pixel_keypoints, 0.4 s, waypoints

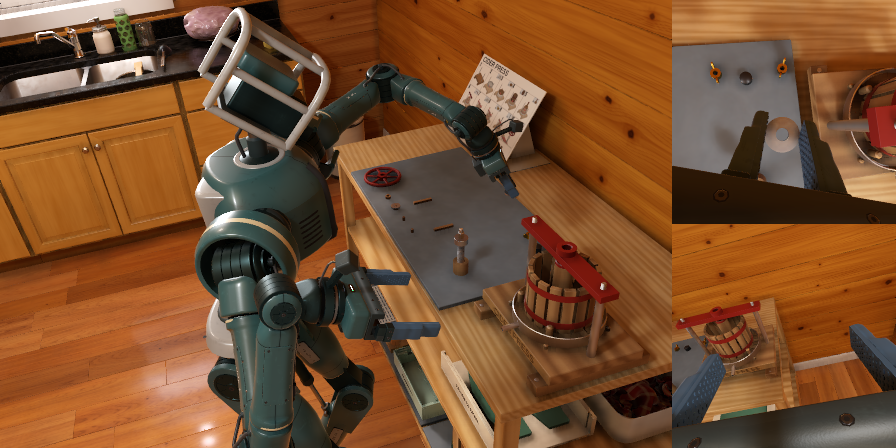R 118 117 901, 95 5 32, 25 52 -82, 110. L 423 -86 1462, 58 68 44, -4 56 -83, 29. Base. Camera 1047, -10 -83 -55

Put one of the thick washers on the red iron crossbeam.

R502614500 L665400446690464450690457435
